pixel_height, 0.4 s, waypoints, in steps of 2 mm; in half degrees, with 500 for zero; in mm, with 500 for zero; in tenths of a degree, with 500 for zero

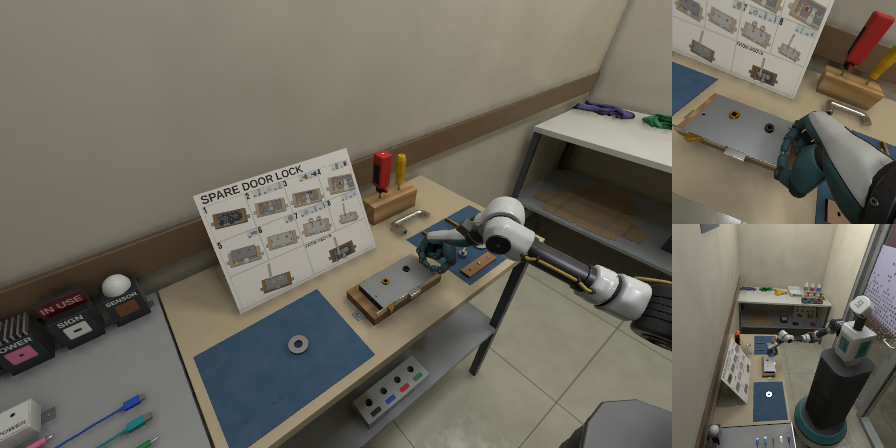R 218 597 580, -27 93 -25, -56 6 83, 0, tips 17 36 107, 20 54 108, 6 45 64, -10 42 57, -22 41 52. Base. Camera 1452, -2 61 79, 100 3 0

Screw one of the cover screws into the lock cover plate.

R428267429515497485500t501505498i500496498m500500500r500500500l501499501 B500500500
